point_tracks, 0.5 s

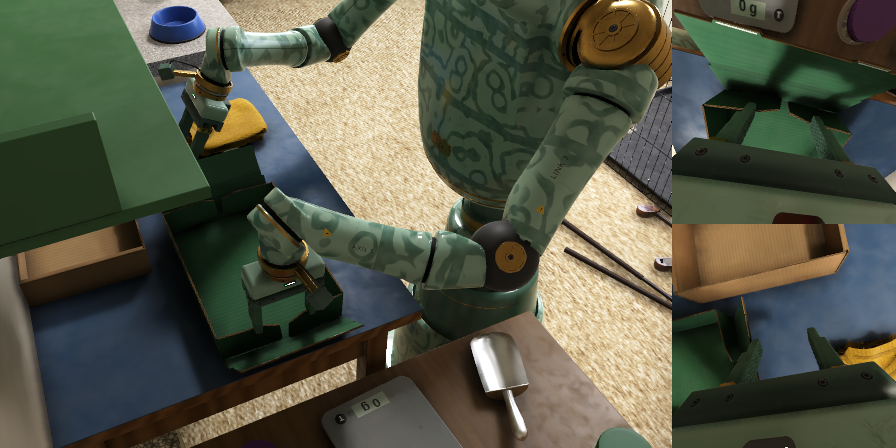R -286 -147 1302, -44 78 44, -42 -62 67, 64. L -79 139 1043, -4 68 73, -90 29 -33, 76. Base. Camera 879, -1 -73 -68
0: (208.0, 91.7, 1.248)
1: (191.6, 158.2, 1.274)
2: (179.6, 134.5, 1.329)
10: (282.2, 264.0, 0.955)
11: (253.6, 324.4, 1.028)
12: (311.8, 303.2, 1.059)
base: (0.000, 0.000, 0.000)

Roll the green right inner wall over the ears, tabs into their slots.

0: (216.2, 103.1, 1.203)
1: (199.2, 171.9, 1.229)
2: (186.4, 146.7, 1.284)
10: (282.3, 269.5, 0.963)
11: (255.7, 329.1, 1.036)
12: (311.3, 307.9, 1.066)
